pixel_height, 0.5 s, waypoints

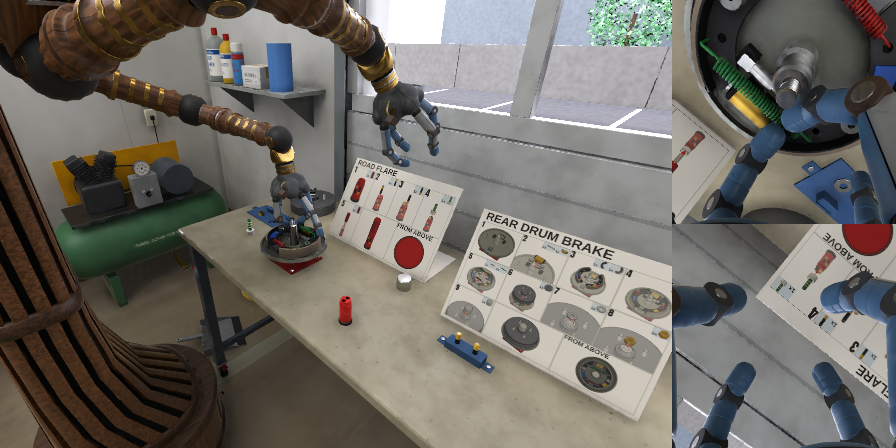R 215 252 900, 52 84 13, -47 16 87, 86, tips 0 -53 178, 52 0 179, 0 52 179, -53 0 179. L -126 548 1026, 15 98 -9, -72 5 -69, 4, tips 0 11 164, 116 0 177, 0 -13 164, -115 0 177. Base. Camera 653, 0 47 88, 100 0 0

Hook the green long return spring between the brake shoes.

R418147401500500500501t500500500i500500500m500500500r500500500 L295226097500502508496t500492494i500500500m500512491r500500500 B500500500
